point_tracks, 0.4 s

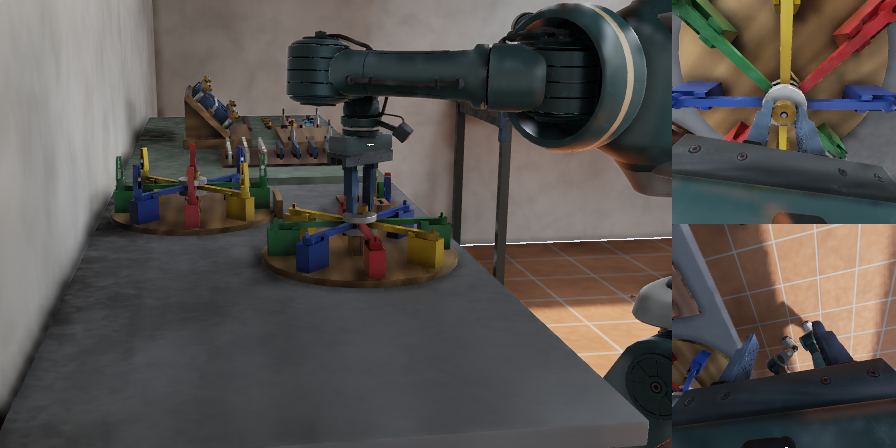R 369 -175 1722, -1 97 25, 99 -4 17, 69. L 41 -34 1495, -1 97 24, -75 15 -65, 28. Base. Camera 427, 0 -97 -24
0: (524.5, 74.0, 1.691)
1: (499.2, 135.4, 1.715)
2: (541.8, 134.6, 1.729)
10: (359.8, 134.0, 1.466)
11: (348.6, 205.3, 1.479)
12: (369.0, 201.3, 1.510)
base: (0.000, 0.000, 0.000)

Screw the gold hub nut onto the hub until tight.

0: (524.5, 74.0, 1.691)
1: (499.2, 135.5, 1.714)
2: (541.9, 134.6, 1.729)
10: (359.9, 134.2, 1.465)
11: (347.7, 202.9, 1.498)
12: (370.3, 203.9, 1.492)
